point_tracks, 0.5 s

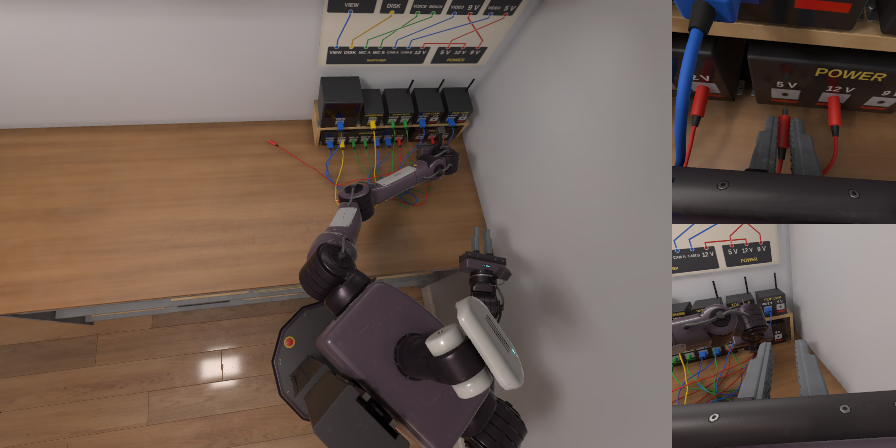R 409 25 993, 15 -90 42, 98 19 6, 20. L 324 -292 1320, -17 -44 88, 98 -7 16, 11. Base. Camera 1149, 12 -32 -94
0: (481.6, 272.6, 0.943)
1: (473.5, 230.4, 0.992)
2: (487.2, 233.1, 0.994)
10: (435.4, 153.6, 1.215)
11: (425.7, 144.8, 1.323)
12: (417.9, 145.1, 1.318)
base: (0.000, 0.000, 0.000)

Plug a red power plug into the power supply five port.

0: (481.5, 272.6, 0.943)
1: (473.5, 230.4, 0.992)
2: (487.2, 233.1, 0.994)
10: (435.4, 153.6, 1.215)
11: (424.3, 144.8, 1.322)
12: (419.2, 145.0, 1.319)
